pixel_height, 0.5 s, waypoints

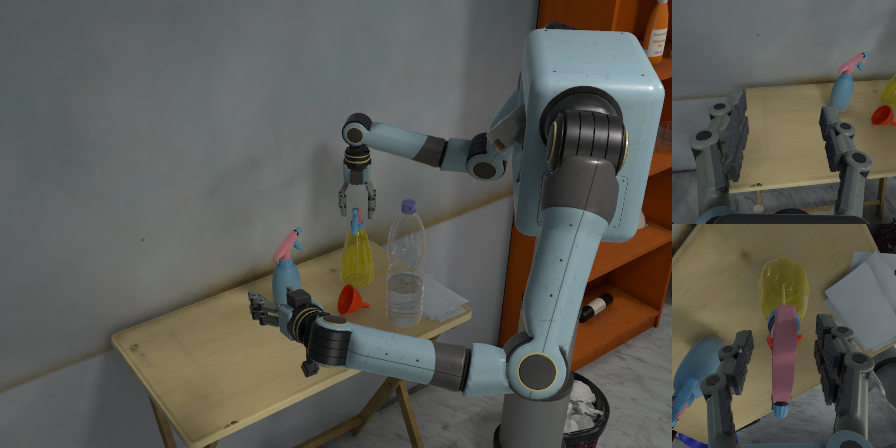R 48 978 1774, 0 100 -1, 100 0 -5, 54. L -123 837 1194, -48 22 85, 87 4 48, 62. Camera 1187, 0 50 87, 100 1 0

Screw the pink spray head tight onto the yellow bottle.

R356216196500500500500 L271296351
